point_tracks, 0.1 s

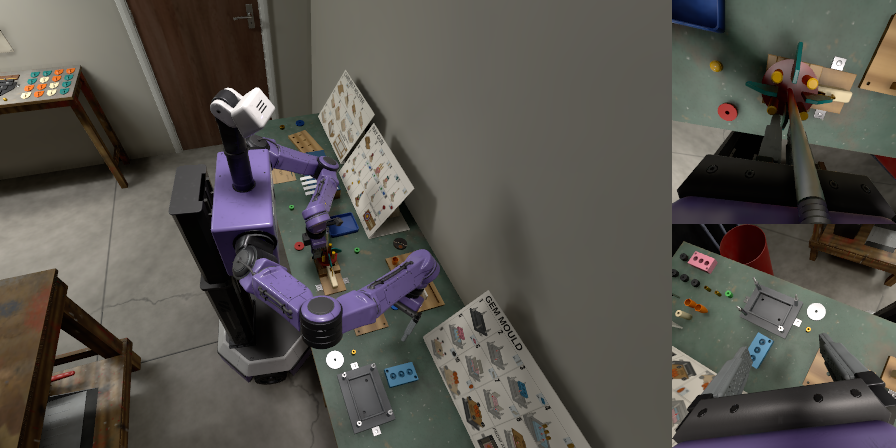R 157 295 1013, -37 86 35, -80 -48 35, 94. L -73 106 1275, -4 63 78, 32 75 -59, 13. Base. Camera 1171, 4 -63 -78
0: (406.7, 291.6, 0.971)
1: (405.7, 335.9, 0.992)
2: (372.3, 313.1, 1.033)
10: (315.0, 231.9, 1.182)
11: (316.3, 255.3, 1.266)
12: (313.8, 248.2, 1.285)
base: (0.000, 0.000, 0.000)

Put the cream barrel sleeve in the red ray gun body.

0: (407.6, 294.0, 0.969)
1: (401.2, 334.3, 0.997)
2: (379.1, 319.9, 1.022)
10: (314.6, 230.8, 1.178)
11: (316.2, 255.0, 1.260)
12: (313.3, 246.6, 1.282)
